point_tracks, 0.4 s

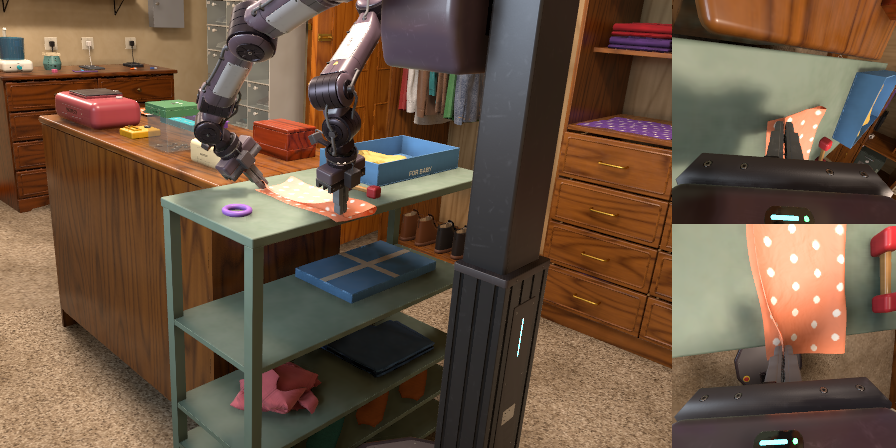R 10 -37 1447, -1 81 59, 69 -42 58, 2. L -191 -106 1626, 53 60 60, 56 -78 29, 2. Base. Camera 1362, 5 -94 -33
0: (340.2, 161.2, 1.376)
1: (336.2, 208.6, 1.441)
2: (342.8, 204.7, 1.454)
10: (231.3, 150.4, 1.554)
11: (263.1, 178.4, 1.630)
12: (258.0, 184.9, 1.623)
base: (0.000, 0.000, 0.000)

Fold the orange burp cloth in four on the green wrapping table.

0: (339.9, 162.0, 1.376)
1: (336.4, 209.2, 1.442)
2: (342.5, 205.6, 1.453)
10: (230.9, 151.1, 1.555)
11: (262.6, 179.3, 1.630)
12: (258.0, 185.3, 1.624)
